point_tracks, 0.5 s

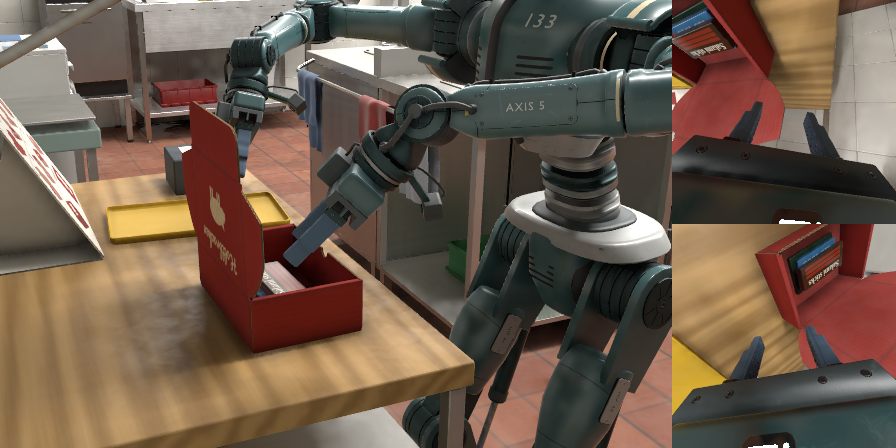R -159 -77 1322, -10 96 -26, 26 -23 -94, 59. L -41 21 969, -68 66 33, -10 36 -93, 58. Base. Camera 523, 0 -94 -34
0: (244.3, 104.5, 1.353)
1: (230.8, 181.3, 1.359)
2: (238.2, 167.3, 1.285)
10: (371.4, 170.8, 0.930)
11: (295.1, 254.6, 0.932)
12: (304.5, 229.0, 1.005)
base: (0.000, 0.000, 0.000)

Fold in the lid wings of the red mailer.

0: (217.2, 108.3, 1.348)
1: (198.5, 184.4, 1.345)
2: (171.6, 160.1, 1.281)
10: (338.6, 170.1, 0.940)
11: (262.0, 252.2, 0.941)
12: (273.2, 227.8, 1.014)
